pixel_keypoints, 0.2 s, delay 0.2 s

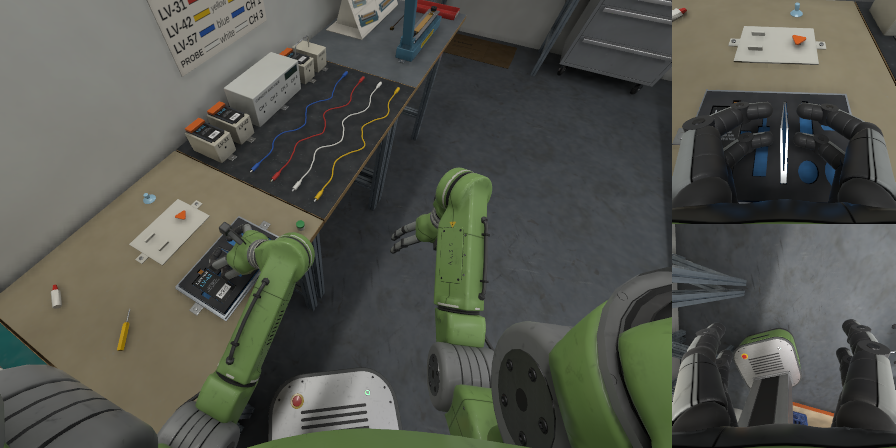R 225 61 750, -3 47 88, 99 15 -5, 126, tips 18 -74 147, 18 74 147, -18 74 147, -18 -74 147. L -259 62 695, -70 1 72, 48 -74 47, 23, tips 18 20 131, 18 -19 130, -18 -19 131, -18 19 131. Base. Camera 661, 0 -54 -84

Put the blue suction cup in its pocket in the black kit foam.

R601502500 L401533437380494426365518428t500501500i500499500m500499500r500501500 B500500500
